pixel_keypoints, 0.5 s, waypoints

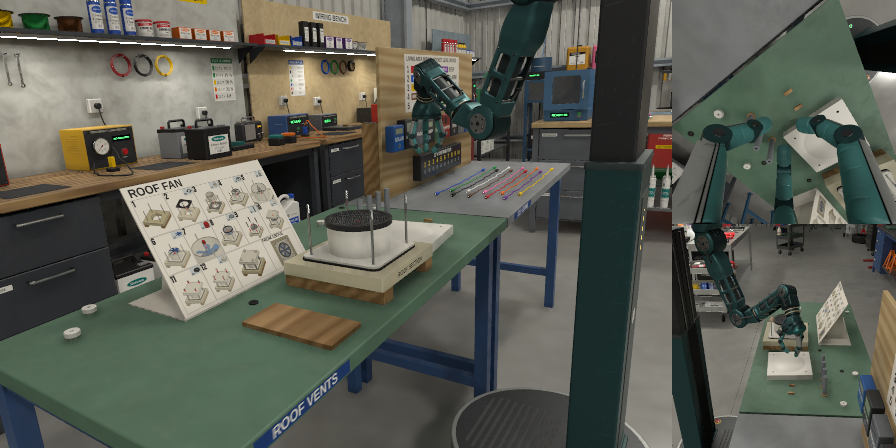R 289 -241 1597, 5 97 25, -13 26 -96, 34, tips 0 -26 153, 22 13 152, -22 13 152. Base. Camera 1233, -6 -96 -26

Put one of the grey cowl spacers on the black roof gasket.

R582334497582390497584393497t500499500i500500500m500500500 B500500499
